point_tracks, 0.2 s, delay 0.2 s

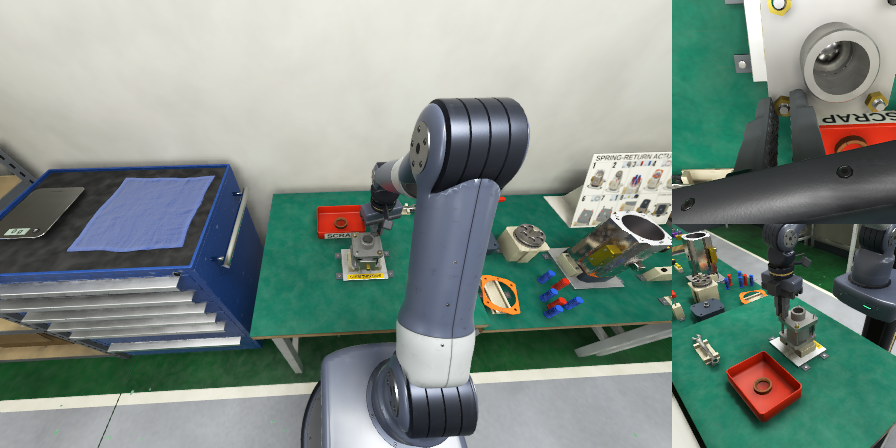R 129 26 779, 0 64 77, -95 23 -19, 13. Base. Head -3 50. Camera 753, 0 -64 -77
0: (381.1, 204.6, 0.687)
1: (380.4, 229.9, 0.782)
2: (370.9, 232.3, 0.776)
base: (0.000, 0.000, 0.000)
head: (-0.052, 0.872)

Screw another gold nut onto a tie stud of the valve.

0: (381.0, 204.5, 0.688)
1: (382.5, 229.4, 0.784)
2: (368.5, 232.7, 0.776)
head: (-0.050, 0.870)
